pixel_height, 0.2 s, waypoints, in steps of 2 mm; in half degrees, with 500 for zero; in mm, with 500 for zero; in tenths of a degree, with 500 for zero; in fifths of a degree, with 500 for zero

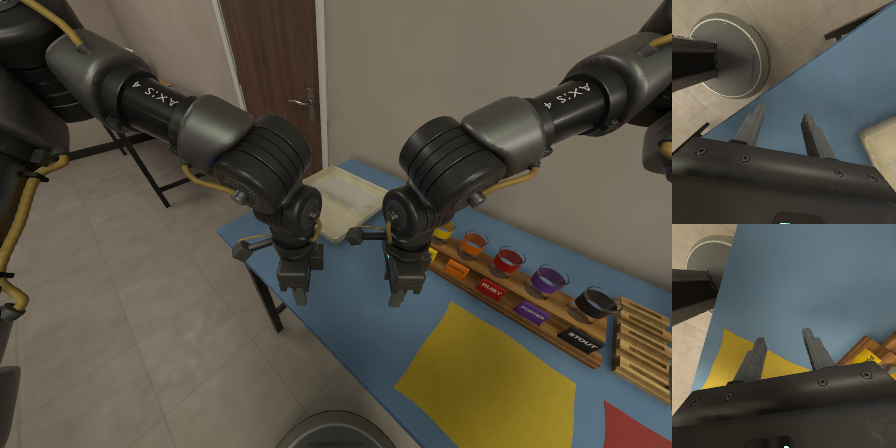R 113 405 244, 0 100 0, 1 0 100, 51. L -67 404 248, 0 100 0, 1 0 100, 51. Base. Head 0 43. Camera 1346, 0 68 73, 100 0 0

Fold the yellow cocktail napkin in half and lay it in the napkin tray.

R391287471 L302285471500500500500 B500500426 E499500
